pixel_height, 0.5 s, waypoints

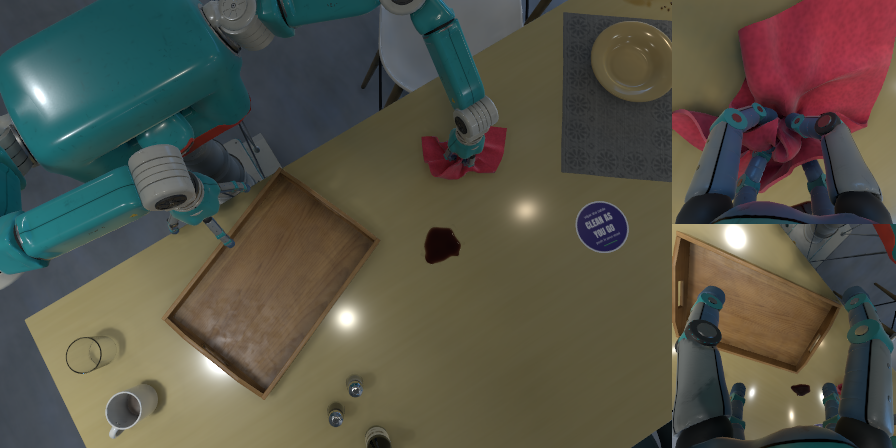R -235 775 149, 0 100 0, 85 0 52, 126, tips 0 -73 123, 72 0 123, 0 72 123, -72 0 123. L 303 1084 348, 12 99 -6, 92 -9 37, 12, tips 0 11 122, 18 0 122, 0 -15 122, -14 0 122. Camera 1106, -1 99 15, 100 1 0

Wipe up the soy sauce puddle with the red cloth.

R209208331 L463150050500501500488t500474480i466500474m500535471r536500470
